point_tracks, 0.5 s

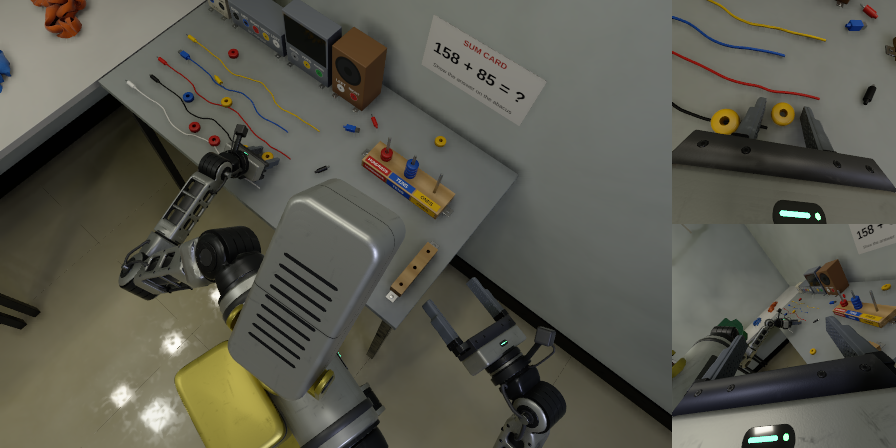R 202 124 789, -53 -75 40, 78 -23 59, 110. L -188 -186 1252, 45 -27 85, 79 57 -24, 49. Base. Camera 1092, 1 -40 -92
0: (499.3, 355.9, 0.741)
1: (427.5, 308.3, 0.751)
2: (475.2, 283.7, 0.828)
10: (238.2, 161.5, 1.150)
11: (275.6, 161.6, 1.244)
12: (256.6, 148.1, 1.261)
base: (0.000, 0.000, 0.000)

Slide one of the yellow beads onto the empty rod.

10: (237.7, 158.3, 1.138)
11: (269.0, 154.2, 1.237)
12: (263.5, 150.1, 1.242)
